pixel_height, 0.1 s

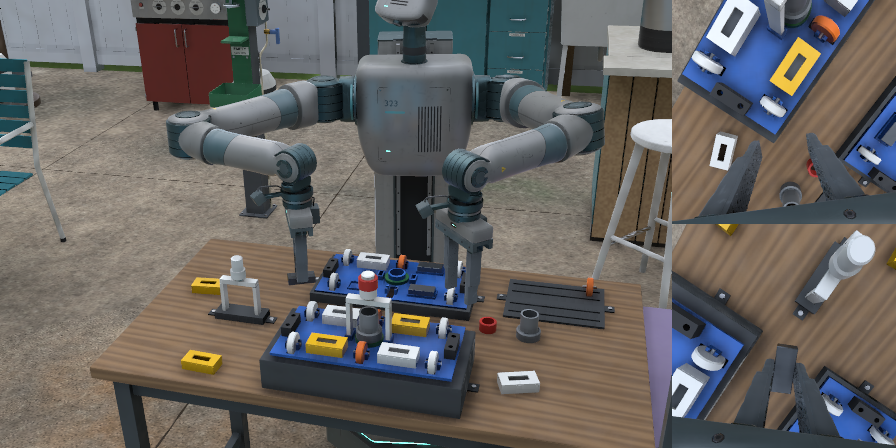R -107 865 1548, 0 100 -1, -16 1 99, 25. L 222 830 1393, -1 100 1, -44 -1 90, 59. Base. Camera 994, -2 44 90, 100 4 0

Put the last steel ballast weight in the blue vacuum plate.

R328262129501517500475 L487308147499516500500 B500500500
